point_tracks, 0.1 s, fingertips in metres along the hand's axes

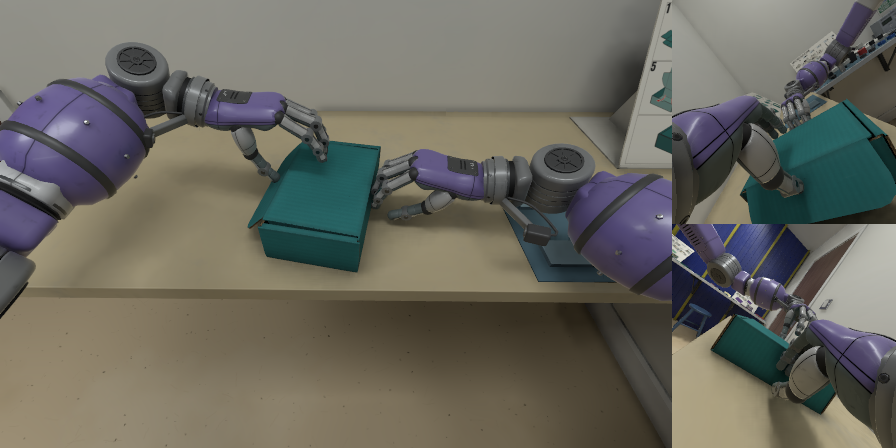R 79 -26 500, -64 41 65, -74 -57 -37, 19, tips 15 29 124, 21 64 126, 4 62 125, -12 65 121. L -59 -90 487, 52 59 62, -86 33 40, 71, tips 14 -3 124, 21 -89 126, 4 -89 125, -13 -90 122. Base. Head 0 47. Camera 1143, 0 -68 -73
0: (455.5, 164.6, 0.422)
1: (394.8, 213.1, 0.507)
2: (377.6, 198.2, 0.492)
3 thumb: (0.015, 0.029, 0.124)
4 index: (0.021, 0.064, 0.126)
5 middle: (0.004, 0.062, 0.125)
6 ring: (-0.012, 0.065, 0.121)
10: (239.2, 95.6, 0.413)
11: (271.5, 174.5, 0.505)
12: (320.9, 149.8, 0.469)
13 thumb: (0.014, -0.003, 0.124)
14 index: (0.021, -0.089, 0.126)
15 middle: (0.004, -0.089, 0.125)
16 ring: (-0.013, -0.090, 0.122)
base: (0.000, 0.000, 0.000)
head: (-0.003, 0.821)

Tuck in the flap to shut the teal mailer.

0: (452.9, 164.1, 0.422)
1: (394.2, 214.2, 0.508)
2: (374.1, 197.1, 0.491)
5 middle: (0.004, 0.074, 0.128)
6 ring: (-0.013, 0.065, 0.121)
10: (243.4, 89.7, 0.406)
11: (280.5, 168.9, 0.494)
12: (322.0, 147.2, 0.464)
13 thumb: (0.018, -0.018, 0.124)
14 index: (0.021, -0.088, 0.126)
15 middle: (0.004, -0.088, 0.125)
16 ring: (-0.013, -0.089, 0.122)
